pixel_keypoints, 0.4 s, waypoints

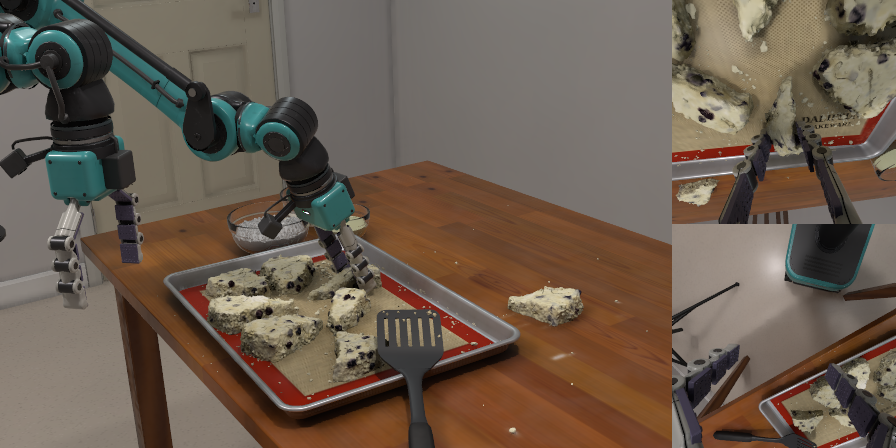R -258 67 982, 5 94 34, 25 -34 91, 116. L 26 75 1275, 35 78 52, -60 -24 77, 38. Camera 528, -5 -94 -34

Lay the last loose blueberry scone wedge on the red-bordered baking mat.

R255435500240626500299553500 L488479500498562509536589490
